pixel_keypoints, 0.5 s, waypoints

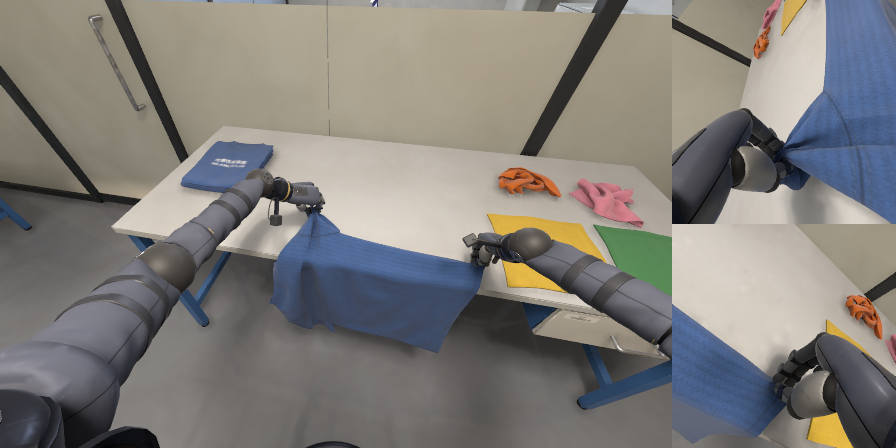R 388 108 747, 0 71 70, 20 -69 70, 0, tips 15 46 121, 21 58 126, 4 56 125, -12 51 122, -28 53 109. L -74 -38 860, 7 40 91, -97 25 -3, 0, tips 14 -45 123, 16 -58 126, 3 -55 126, -13 -49 122, -28 -51 110. Base. Head 12 45. Camera 1457, 0 -71 -71

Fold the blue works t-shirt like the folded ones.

R657512501639561501638552501t504523488i499481492m500492496r500501500l500500500 L470452503473481503479479503t505474486i503521492m501510495r500500500 B500500500
